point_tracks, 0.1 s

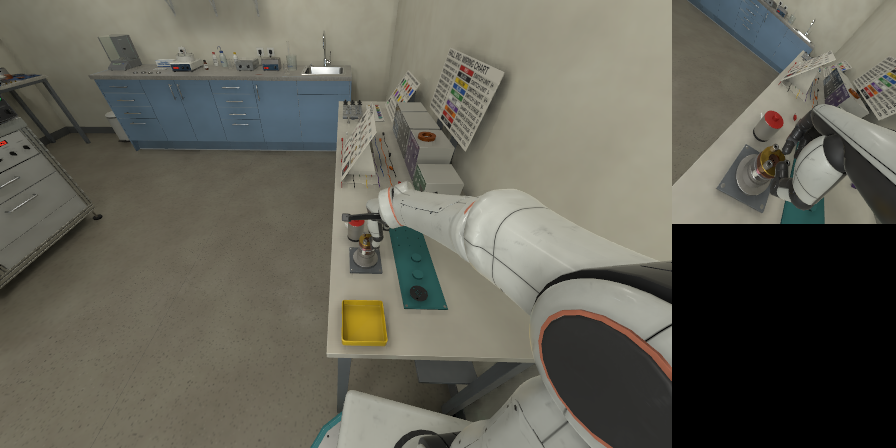R 119 44 792, 0 70 71, 3 -71 70, 5, tips 25 47 155, 25 85 156, 9 61 105, -14 57 94, -30 56 85. Camera 682, 0 -73 -68
0: (376.0, 209.3, 0.707)
1: (371.9, 239.7, 0.783)
2: (371.3, 233.8, 0.801)
3: (0.025, 0.047, 0.155)
4: (0.025, 0.085, 0.156)
5: (0.009, 0.061, 0.105)
6: (-0.014, 0.057, 0.094)
7: (-0.030, 0.056, 0.085)

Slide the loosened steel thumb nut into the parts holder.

0: (379.5, 208.6, 0.707)
1: (375.1, 238.8, 0.785)
2: (374.4, 232.9, 0.802)
3: (0.025, 0.048, 0.155)
4: (0.025, 0.086, 0.156)
5: (0.009, 0.062, 0.105)
